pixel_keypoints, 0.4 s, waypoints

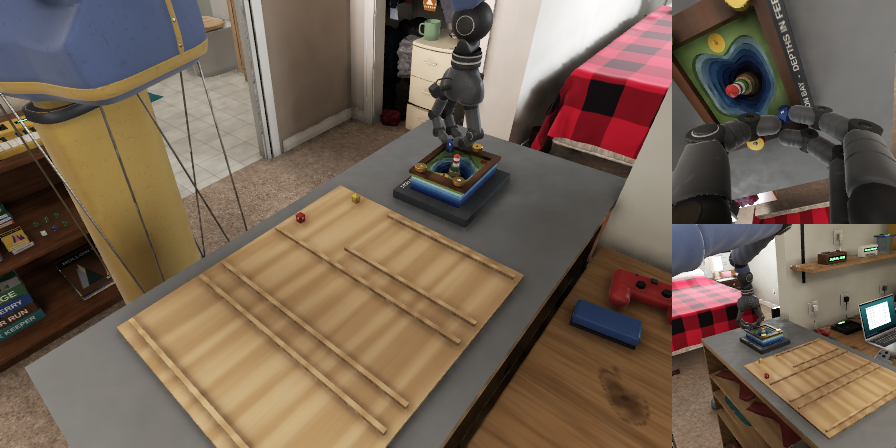R 273 -189 1001, 4 77 63, -42 -56 71, 2, tips 0 -15 159, 15 15 161, -15 4 157. Camera 1438, -4 -78 -63

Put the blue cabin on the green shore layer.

R622307504618382506613378501t500506495i500490494m500500500
